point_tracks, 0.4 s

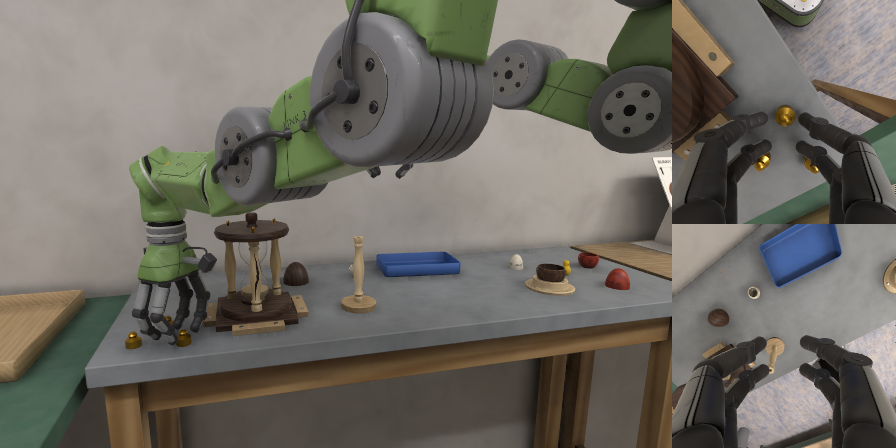R 108 -111 915, 0 98 20, 96 5 -28, 37, tips 18 -27 147, 18 26 147, -18 26 147, -18 -26 147. L -267 173 731, 1 98 20, -43 18 -88, 33, tips 19 23 146, 18 -26 146, -18 -22 146, -18 22 146. Base. Camera 334, -1 -98 -20
0: (388.3, 109.9, 0.891)
1: (373.8, 169.2, 0.923)
2: (400.7, 169.7, 0.907)
3: (0.018, -0.027, 0.147)
4: (0.018, 0.026, 0.147)
5: (-0.018, 0.026, 0.147)
6: (-0.018, -0.026, 0.147)
10: (168.0, 257.7, 0.707)
11: (161.6, 333.9, 0.708)
12: (185.7, 321.4, 0.754)
13: (0.019, 0.023, 0.146)
14: (0.018, -0.026, 0.146)
15: (-0.018, -0.022, 0.146)
16: (-0.018, 0.022, 0.146)
base: (0.000, 0.000, 0.000)

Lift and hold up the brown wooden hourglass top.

0: (388.5, 110.5, 0.891)
1: (374.0, 169.7, 0.923)
2: (401.1, 170.2, 0.907)
10: (165.4, 210.9, 0.694)
11: (157.3, 288.3, 0.695)
12: (185.3, 278.9, 0.740)
13: (0.019, 0.026, 0.147)
14: (0.018, -0.025, 0.146)
15: (-0.018, -0.025, 0.147)
16: (-0.018, 0.026, 0.146)
